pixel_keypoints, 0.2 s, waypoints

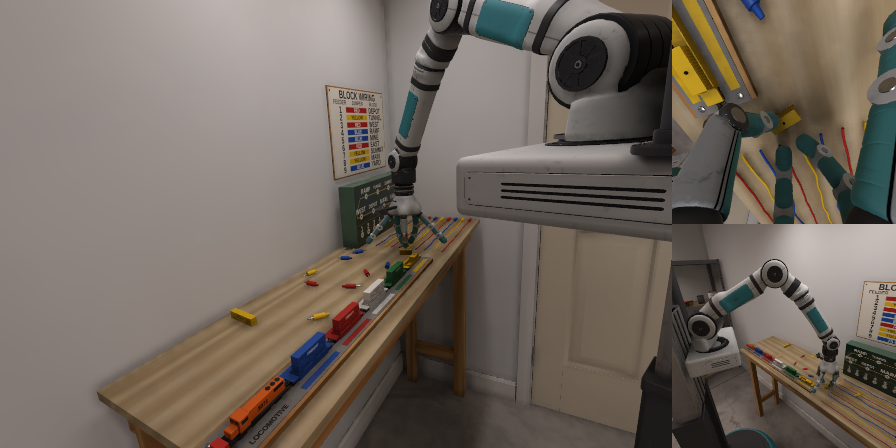R 221 54 1073, 9 97 23, 26 -25 93, 27, tips 0 -22 146, 112 -36 130, 12 17 147, -13 17 146, -112 -36 130. Base. Camera 370, -9 -97 -24

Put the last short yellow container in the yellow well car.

R567476503568534507569529498t500501500i500500500m499499499r500500500l501500501 B500499500
